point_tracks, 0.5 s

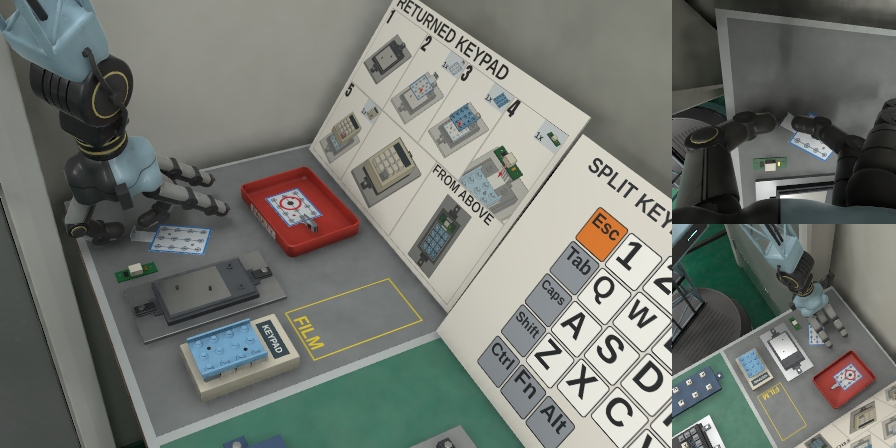R -291 6 990, -4 59 80, 89 -35 30, 18, tips 0 -22 158, 30 125 157, 0 19 160, -30 125 157. Camera 661, 5 -77 -64
0: (112.9, 172.5, 0.893)
1: (118.4, 231.9, 0.984)
2: (144.4, 222.7, 0.995)
3: (0.000, -0.022, 0.158)
4: (0.030, 0.125, 0.157)
5: (0.000, 0.019, 0.160)
6: (-0.030, 0.125, 0.157)

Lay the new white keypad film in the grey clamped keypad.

0: (113.5, 177.2, 0.898)
1: (122.5, 234.6, 0.991)
2: (141.9, 227.8, 0.999)
3: (0.000, -0.016, 0.158)
4: (0.030, 0.125, 0.156)
5: (0.000, 0.014, 0.159)
6: (-0.030, 0.124, 0.157)
